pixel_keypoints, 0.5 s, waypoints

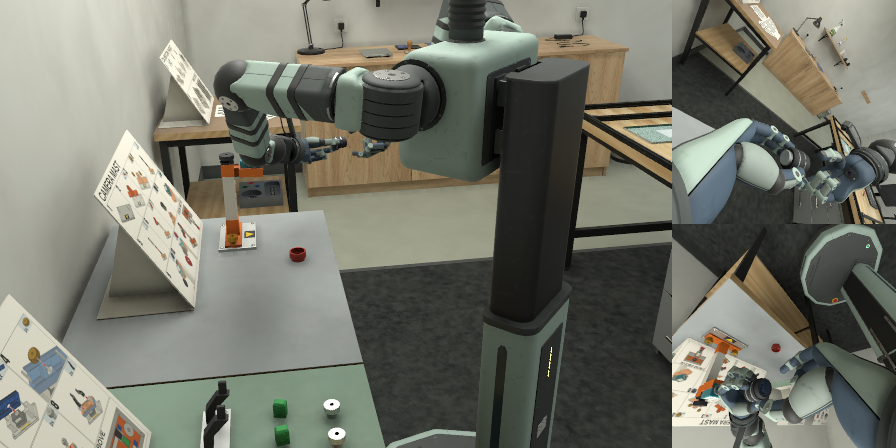R 46 -200 1614, -95 15 -26, 17 98 -8, 27, tips 12 12 104, 12 67 105, 6 36 62, -8 34 55. L -2 -194 1605, 96 -16 25, 23 -12 -97, 21, tips 13 -22 104, 20 -56 105, 5 -55 105, -8 -36 47. Base. Camera 710, -3 -91 -42

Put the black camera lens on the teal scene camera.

R550370496503366496505389496t500499500i500500500m500500500r500500500 L450389500499377505497381496t501486496i499508498m500506498r500500500 B500500500
